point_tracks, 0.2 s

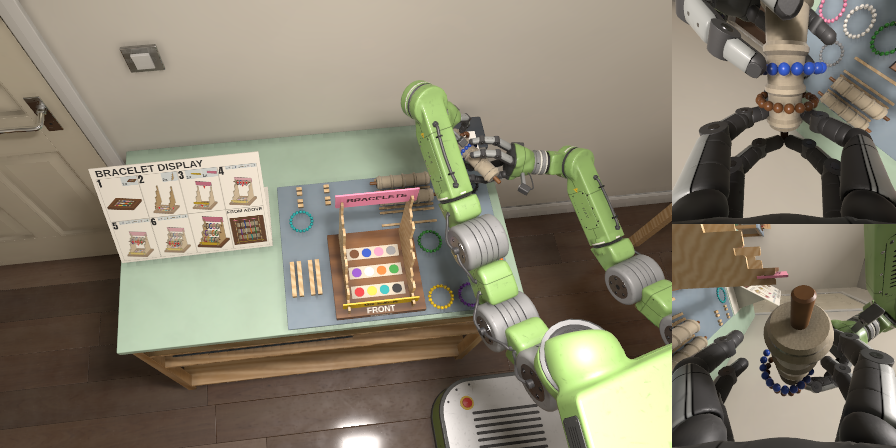R 330 -156 1370, -100 -3 1, 0 -43 -90, 89, tips 19 -53 147, 18 52 147, -18 53 146, -18 -53 146. L 280 -227 1385, 39 9 91, -70 68 23, 29, tips 19 23 145, 18 -23 146, -18 -7 141, -18 9 142. Base. Camera 1474, 1 -42 -91
0: (519.3, 160.6, 1.369)
1: (465.2, 170.8, 1.419)
2: (475.1, 146.8, 1.321)
3: (0.019, -0.053, 0.147)
4: (0.018, 0.052, 0.147)
5: (-0.018, 0.053, 0.146)
6: (-0.018, -0.053, 0.146)
10: (437.4, 118.2, 1.275)
11: (441.0, 138.0, 1.390)
12: (456.0, 123.7, 1.379)
13: (0.019, 0.023, 0.145)
14: (0.018, -0.023, 0.146)
15: (-0.018, -0.007, 0.141)
16: (-0.018, 0.009, 0.142)
base: (0.000, 0.000, 0.000)

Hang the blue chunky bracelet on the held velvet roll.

0: (522.8, 160.9, 1.369)
1: (468.7, 171.1, 1.419)
2: (478.8, 147.0, 1.320)
3: (0.019, -0.052, 0.147)
10: (437.8, 118.1, 1.273)
11: (443.2, 135.6, 1.387)
12: (453.8, 125.6, 1.379)
13: (0.018, -0.003, 0.134)
14: (0.019, 0.013, 0.128)
15: (-0.017, 0.015, 0.124)
16: (-0.017, -0.004, 0.137)
